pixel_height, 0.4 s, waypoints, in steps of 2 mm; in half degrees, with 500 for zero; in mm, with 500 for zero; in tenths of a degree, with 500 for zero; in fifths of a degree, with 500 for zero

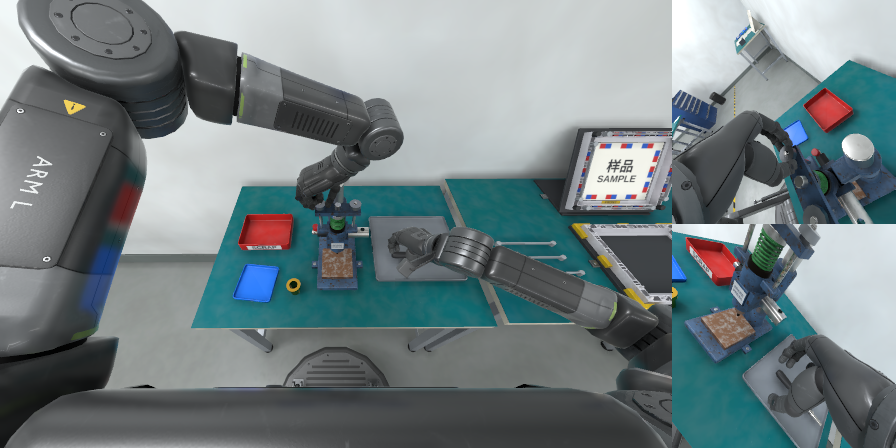R 173 533 291, 0 100 0, -35 0 94, 50, tips 15 14 124, 23 79 125, 6 79 125, -10 40 66, -21 39 59. L -39 387 359, 0 100 1, 100 0 -6, 18, tips 17 -29 124, 24 -62 125, 7 -62 125, -10 -43 56, -22 -42 51. Base. Head 0 52. Camera 1444, 0 79 61, 100 0 0

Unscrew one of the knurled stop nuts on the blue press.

R400258456500500500501t499501500i500500500m500500500r500500500l501500499 L319202528499501500499t500501500i500499500m500500500r500500500l501501501 B500500500
